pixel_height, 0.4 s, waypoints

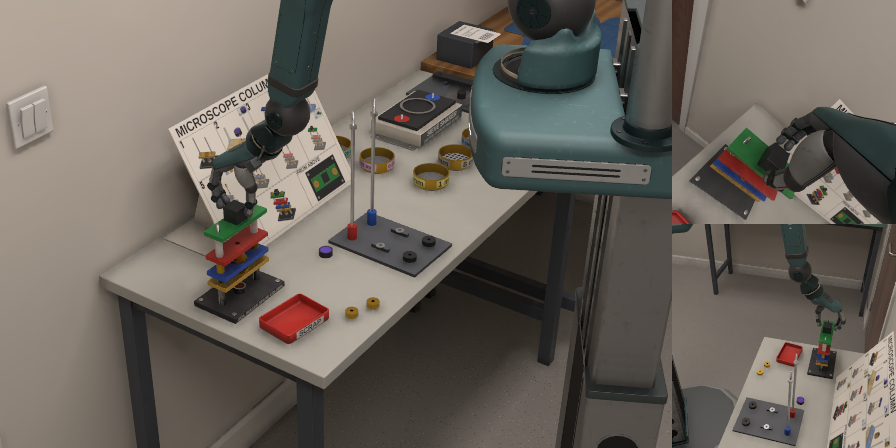R -181 1018 1707, 1 100 -1, -82 1 57, 43, tips 15 18 125, 24 76 126, 6 76 125. Base. Camera 1220, 0 53 85, 100 0 0

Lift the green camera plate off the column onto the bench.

R235206196500500501493t500506500i500494500m500495500 B500500500
